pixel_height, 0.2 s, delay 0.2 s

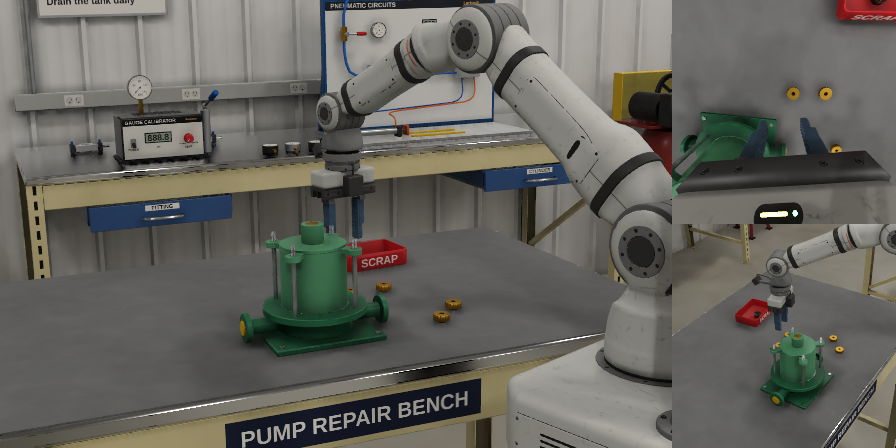R 6 413 1680, 1 100 0, 84 0 54, 46. Camera 544, -1 23 97, 100 2 0

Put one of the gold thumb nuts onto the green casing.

R349271051500492501500
